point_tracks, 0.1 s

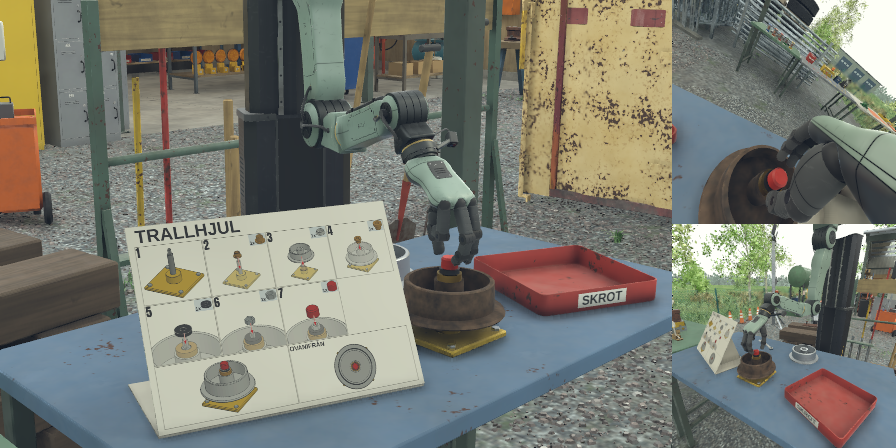R 199 45 1625, 0 97 25, 48 22 -85, 48, tips 20 23 148, 31 89 150, 8 90 149, -13 48 80. Base. Camera 614, 0 -97 -25
0: (451.2, 181.5, 1.595)
1: (438.2, 244.4, 1.654)
2: (460.9, 253.8, 1.596)
3: (0.020, 0.023, 0.148)
4: (0.031, 0.089, 0.150)
5: (0.008, 0.090, 0.149)
6: (-0.013, 0.048, 0.080)
base: (0.000, 0.000, 0.000)

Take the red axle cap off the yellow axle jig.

0: (450.8, 186.0, 1.598)
1: (439.2, 249.2, 1.653)
2: (458.9, 257.5, 1.603)
3: (0.020, 0.028, 0.148)
4: (0.031, 0.084, 0.150)
5: (0.008, 0.086, 0.149)
base: (0.000, 0.000, 0.001)
